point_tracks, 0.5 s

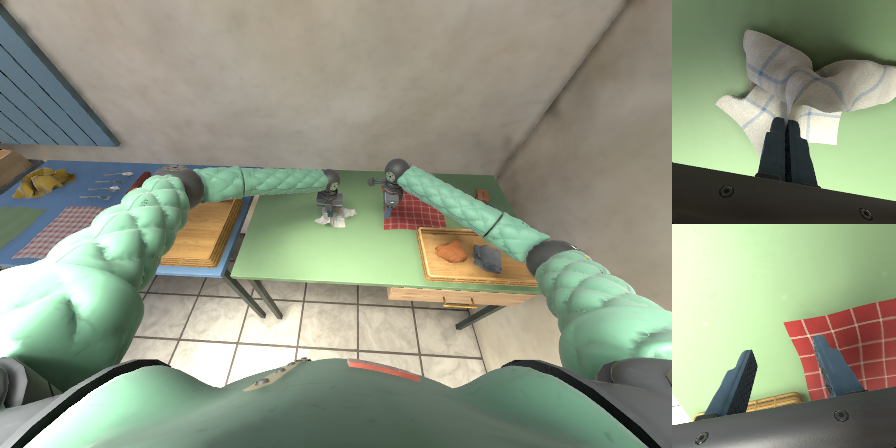R 216 -61 961, -1 61 79, 11 -79 61, 55. L -27 -48 1057, 0 61 79, 99 9 -7, 2. Base. Head 0 52. Camera 1667, 0 -61 -80
0: (390.9, 188.4, 0.866)
1: (385.5, 215.6, 0.938)
2: (385.1, 202.5, 0.984)
10: (328.8, 194.9, 0.962)
11: (331.7, 213.1, 1.056)
12: (327.1, 212.7, 1.058)
base: (0.000, 0.000, 0.000)
head: (0.001, 0.908)

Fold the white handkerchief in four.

0: (391.0, 188.5, 0.860)
1: (385.5, 215.8, 0.933)
2: (385.0, 202.5, 0.978)
10: (328.4, 195.0, 0.957)
11: (331.2, 213.2, 1.051)
12: (326.9, 212.8, 1.053)
head: (0.003, 0.908)
